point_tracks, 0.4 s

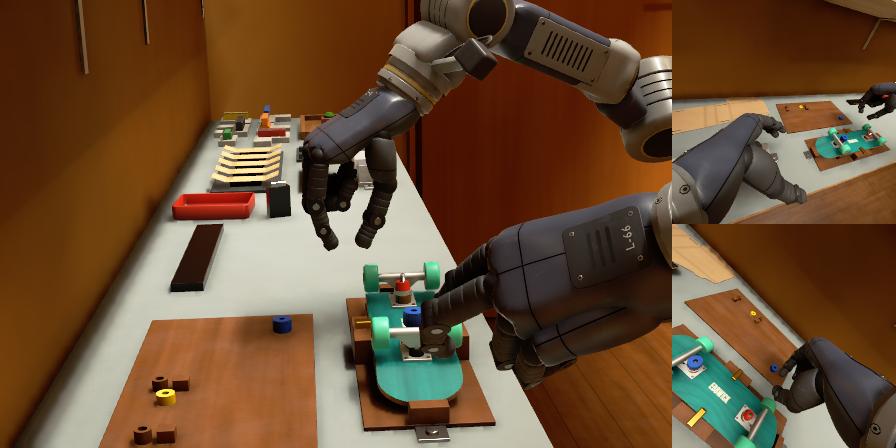R 10 10 897, -2 97 25, -97 4 -23, 6, tips 15 31 124, 16 62 125, 6 43 74, -10 40 66, -21 39 60. L 118 61 579, 0 50 87, 100 -4 2, 91, tips 15 6 124, 24 -100 125, 6 -101 125, -10 -40 66, -21 -39 59. Base. Camera 331, -3 -97 -26
0: (348.4, 105.1, 0.867)
1: (359.3, 233.3, 0.900)
2: (331.9, 234.5, 0.894)
3: (0.015, 0.031, 0.124)
4: (0.016, 0.062, 0.125)
5: (0.006, 0.043, 0.074)
6: (-0.010, 0.040, 0.066)
7: (-0.021, 0.039, 0.060)
10: (573.5, 224.7, 0.475)
11: (622.5, 320.0, 0.580)
12: (438.6, 327.9, 0.578)
13: (0.015, 0.006, 0.124)
14: (0.024, -0.100, 0.125)
15: (0.006, -0.101, 0.125)
16: (-0.010, -0.040, 0.066)
17: (-0.021, -0.039, 0.059)
base: (0.000, 0.000, 0.000)

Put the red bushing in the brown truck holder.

0: (405.8, 104.1, 0.867)
1: (411.7, 233.0, 0.899)
2: (381.2, 231.9, 0.897)
3: (0.015, 0.030, 0.124)
4: (0.015, 0.064, 0.125)
10: (573.0, 225.3, 0.475)
11: (622.2, 320.5, 0.580)
12: (437.9, 328.5, 0.578)
13: (0.015, 0.007, 0.124)
15: (0.006, -0.100, 0.125)
17: (-0.021, -0.039, 0.060)
